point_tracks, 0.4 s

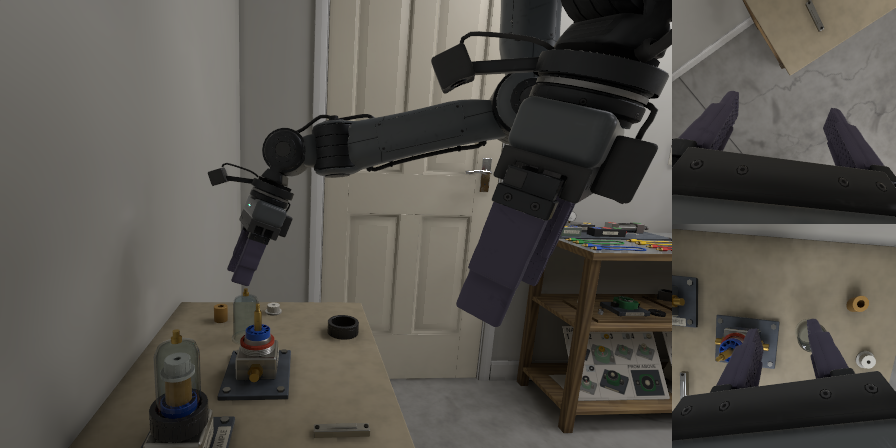R -158 77 654, -38 92 4, -35 -19 92, 50. L 125 41 292, -24 91 33, 61 -12 78, 94. Base. Camera 344, 4 -98 -19
0: (266.3, 202.4, 0.649)
1: (241.9, 276.7, 0.622)
2: (236.3, 264.0, 0.686)
10: (577.6, 114.6, 0.252)
11: (524.6, 263.2, 0.336)
12: (480.7, 300.5, 0.247)
base: (0.000, 0.000, 0.000)

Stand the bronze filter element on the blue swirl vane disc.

0: (250.5, 206.1, 0.729)
1: (228.1, 272.0, 0.702)
2: (224.6, 261.0, 0.767)
10: (577.6, 115.2, 0.252)
11: (524.7, 263.7, 0.336)
12: (480.5, 300.9, 0.247)
